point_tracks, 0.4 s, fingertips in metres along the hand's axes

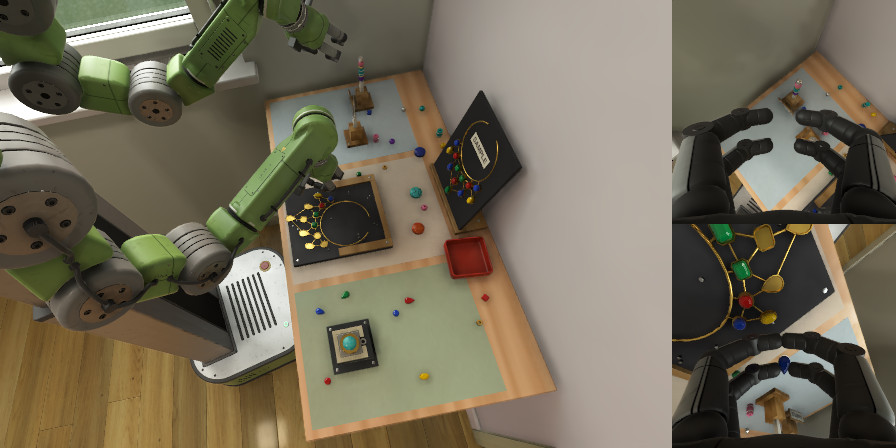R -48 -114 906, -4 22 98, -90 -43 6, 0, tips 18 -8 130, 18 5 130, -18 12 131, -18 -12 131. L -23 -408 829, 37 -8 93, 85 44 -30, 22, tips 18 19 130, 18 -19 131, -18 -19 131, -18 19 131. Base. Camera 804, -8 -45 -89
0: (315.1, 159.2, 0.789)
1: (319.5, 179.4, 0.905)
2: (312.4, 176.1, 0.906)
3 thumb: (0.018, -0.008, 0.130)
4 index: (0.018, 0.005, 0.130)
5 middle: (-0.018, 0.012, 0.131)
6 ring: (-0.018, -0.012, 0.131)
10: (301.4, 23.2, 0.718)
11: (332.8, 48.5, 0.822)
12: (317.6, 43.2, 0.835)
13 thumb: (0.018, 0.019, 0.130)
14 index: (0.018, -0.019, 0.131)
15 middle: (-0.018, -0.019, 0.131)
16 ring: (-0.018, 0.019, 0.131)
base: (0.000, 0.000, 0.000)

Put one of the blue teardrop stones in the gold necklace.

0: (314.0, 167.4, 0.782)
1: (310.3, 189.4, 0.895)
2: (307.4, 182.0, 0.899)
3 thumb: (0.018, -0.007, 0.129)
4 index: (0.018, 0.003, 0.129)
5 middle: (-0.018, 0.007, 0.128)
6 ring: (-0.018, -0.007, 0.128)
10: (301.4, 23.2, 0.718)
11: (332.8, 48.5, 0.823)
12: (317.6, 43.2, 0.835)
15 middle: (-0.018, -0.020, 0.131)
